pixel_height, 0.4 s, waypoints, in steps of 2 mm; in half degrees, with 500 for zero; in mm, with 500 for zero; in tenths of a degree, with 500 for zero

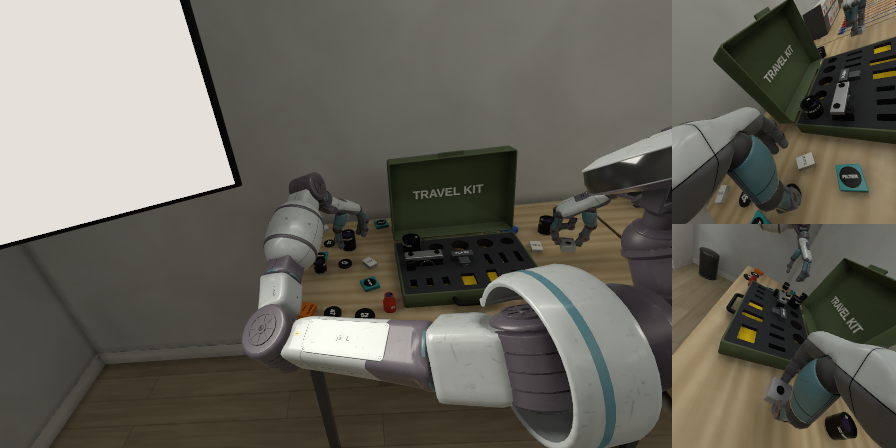R 612 700 933, -1 100 0, -93 -1 36, 18, tips 21 30 153, 23 83 155, 9 54 83. L -40 657 1020, 1 100 0, -73 1 -68, 71, tips 21 -12 153, 34 -104 155, 9 -104 154. Base. Camera 1601, -7 51 86, 99 14 0

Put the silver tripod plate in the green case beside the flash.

R533245455500486500485t502519495i502482495m500501496 L321241463499485500501t500501499i500500500m500500500 B500500500
